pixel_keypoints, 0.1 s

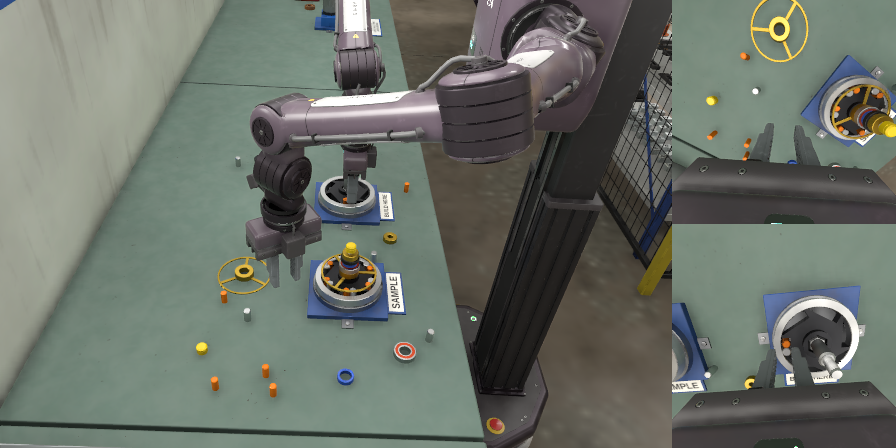R 34 -67 1199, -5 78 62, 1 -62 79, 20. L -86 86 918, -4 78 63, 87 -28 41, 27. Base. Camera 762, 5 -78 -62

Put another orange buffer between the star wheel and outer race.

R504372489501454487502435493 L428496522443571520417584520 B500500500
